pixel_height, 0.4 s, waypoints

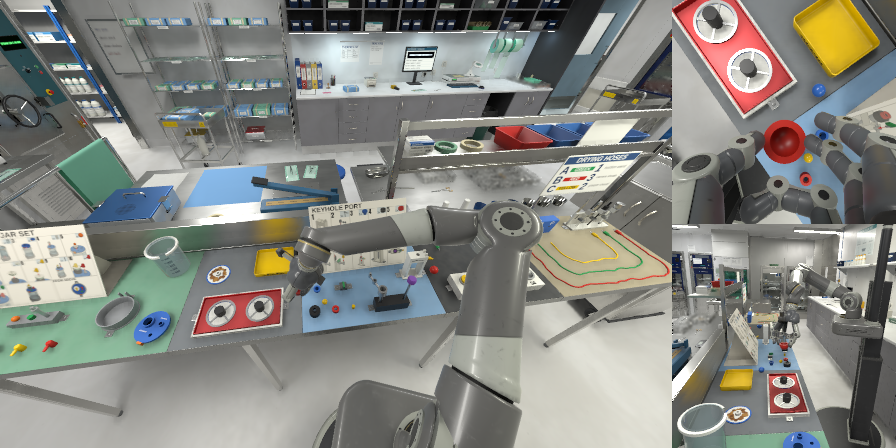R -128 676 413, -28 95 16, 50 0 86, 47, tips 0 -35 176, 30 44 178, 0 35 179, -30 -25 119. Base. Camera 839, 0 68 73, 100 0 0

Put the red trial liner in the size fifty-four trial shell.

R318269213500517500486t500509498i500500500m500485497r500500500 B500500501
